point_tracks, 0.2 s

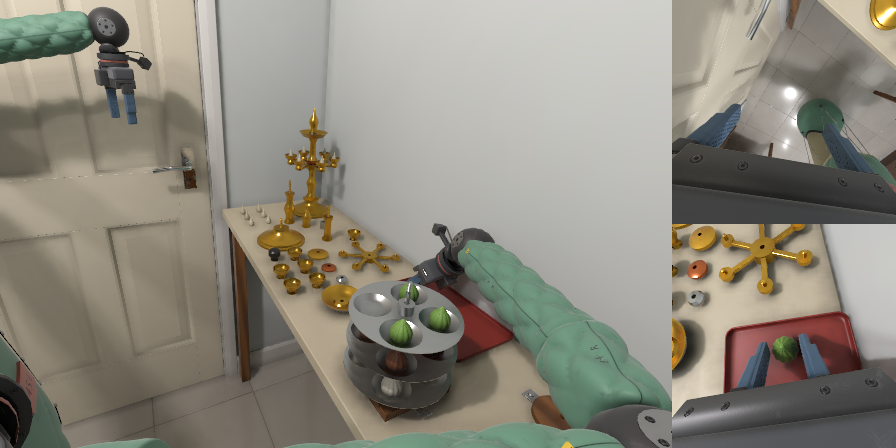R 204 148 920, -39 46 79, 84 -16 51, 40. L -567 -287 965, -6 91 40, 73 32 -60, 110. Base. Camera 521, 6 -91 -40
0: (445.3, 263.6, 0.824)
1: (406.5, 284.1, 0.904)
2: (423.7, 278.3, 0.935)
10: (114.2, 66.3, 0.917)
11: (131.9, 118.7, 0.926)
12: (113.6, 112.0, 1.004)
base: (0.000, 0.000, 0.000)

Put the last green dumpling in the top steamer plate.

0: (445.1, 264.0, 0.824)
1: (407.7, 283.8, 0.907)
2: (422.3, 278.8, 0.933)
10: (114.2, 66.3, 0.916)
11: (132.0, 118.7, 0.925)
12: (113.6, 112.0, 1.004)
